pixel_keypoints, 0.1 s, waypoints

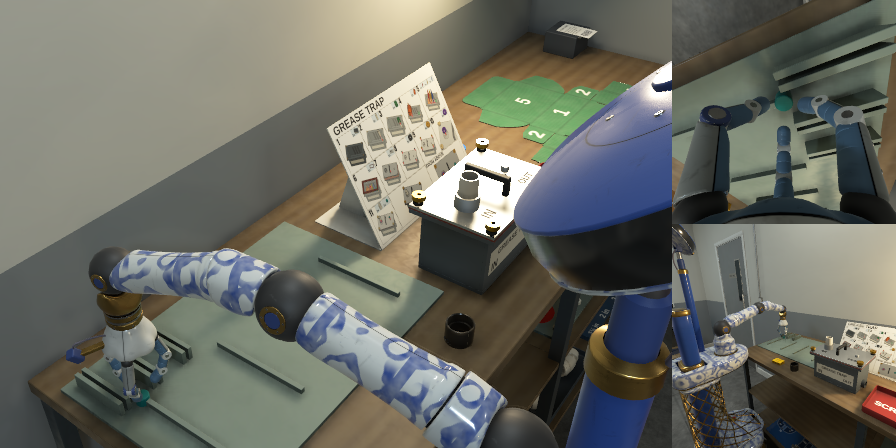R -342 275 1329, 1 81 58, -5 -58 81, 38, tips 0 -27 147, 23 13 147, -23 13 146. Base. Camera 1057, -1 -81 -59

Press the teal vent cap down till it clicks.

R292659500301752501306718498t500500499i501500500m500500500 B500500500
